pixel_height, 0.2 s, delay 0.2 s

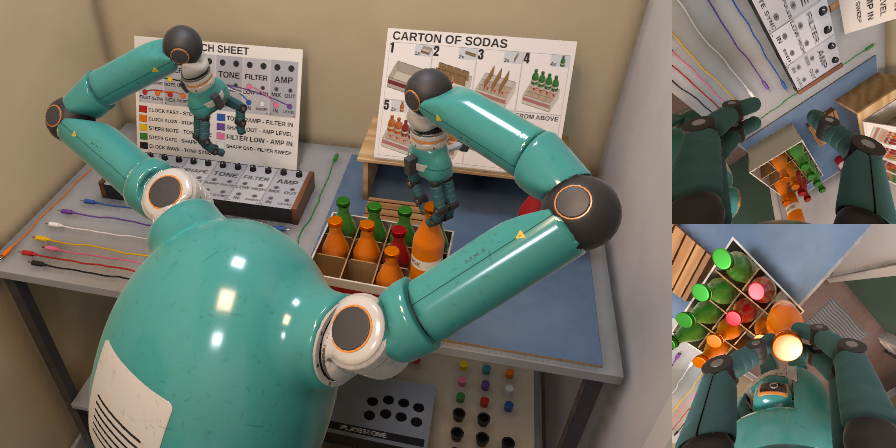R 152 668 853, 9 100 2, 52 -3 -86, 13, tips 0 -15 144, 12 16 146, -12 15 146. L -241 678 1129, 21 96 19, 69 -28 67, 49, tips 0 34 145, 12 -32 147, -12 -33 146. Base. Camera 955, -1 63 78, 100 2 0

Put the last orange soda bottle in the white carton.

R427215278500500500487t500524488i500479491m500481492 L227137278500500500501t500500500i500500500m500500500 B500500500
